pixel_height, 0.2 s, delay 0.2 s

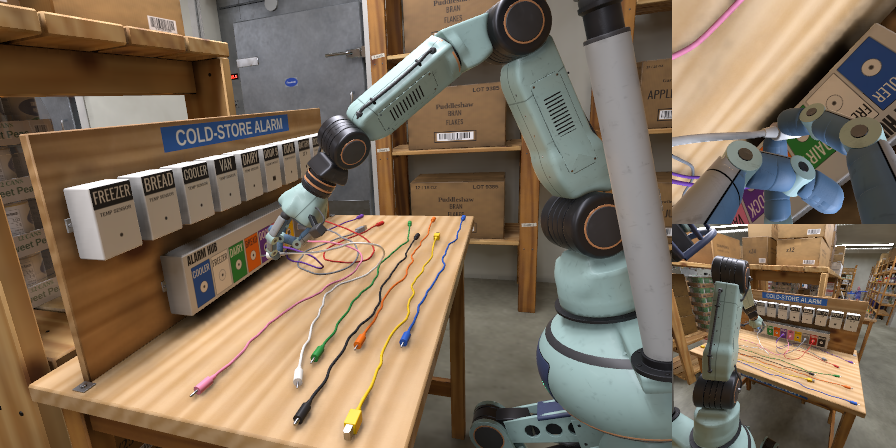R -138 264 816, -58 80 13, -80 -59 10, 18, tips 0 29 103, 10 -2 142, -11 -1 142. Base. Camera 371, -2 26 97, 100 8 0

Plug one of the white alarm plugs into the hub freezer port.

R259256097497523504506t500500500i474499483m526498484 B500500500
